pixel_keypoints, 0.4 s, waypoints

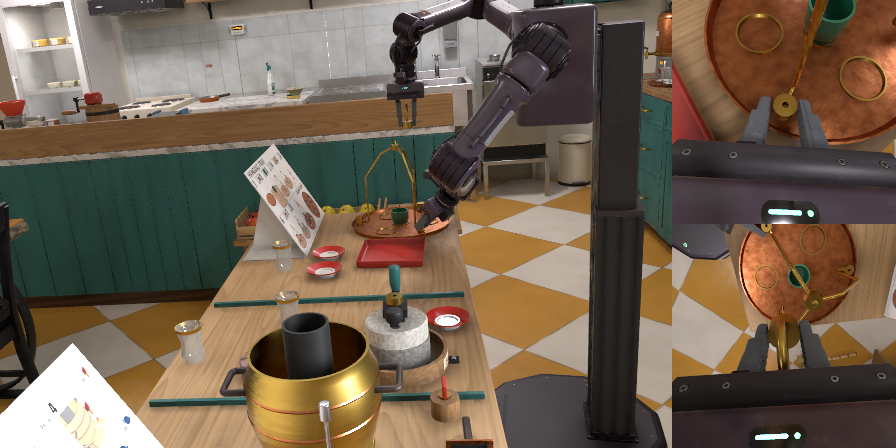R 219 -313 1989, 9 95 30, -99 4 16, 32. L 261 1 1950, -41 57 71, 72 -28 64, 29. Base. Camera 651, -10 -95 -30

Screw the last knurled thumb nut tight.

R568288500576346500562348499 L607464501588497498581501502 B500500500
